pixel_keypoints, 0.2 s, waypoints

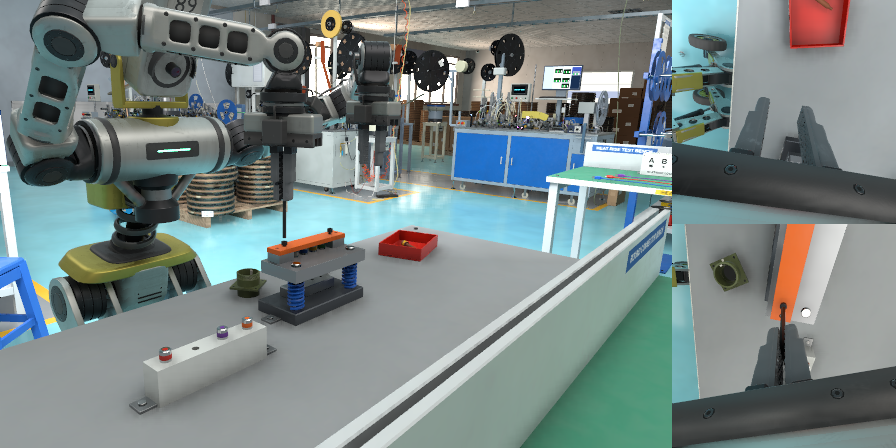R -82 -49 796, -3 97 24, 96 9 -26, 5. L 75 -138 1090, -2 97 24, 75 17 -64, 30. Base. Camera 1143, 2 -97 -24

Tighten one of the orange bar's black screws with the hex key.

R449336501442453493454452508 L536316500 B500500500
